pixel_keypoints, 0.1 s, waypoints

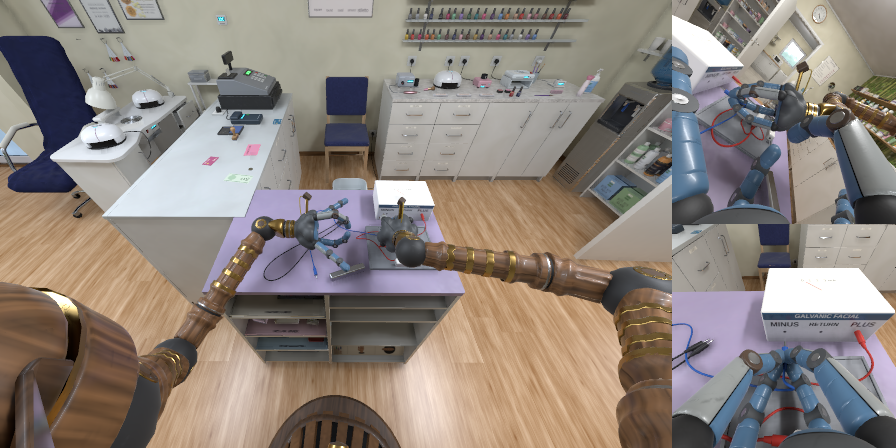R 202 -1 888, 2 -26 97, 70 70 17, 5, tips 0 -9 179, 10 0 179, 0 16 181, -13 0 179. L 47 21 771, 100 2 -2, 0 -69 -72, 20, tips 0 20 162, 146 0 158, 0 -20 163, -144 0 159. Base. Camera 701, 0 -69 -72

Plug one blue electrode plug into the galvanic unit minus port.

R559510518550495517552498515t500510494i489500494m500485492r511500494 L477506500514500496513515505t500500500i501500500m500500499r498500498 B500500500
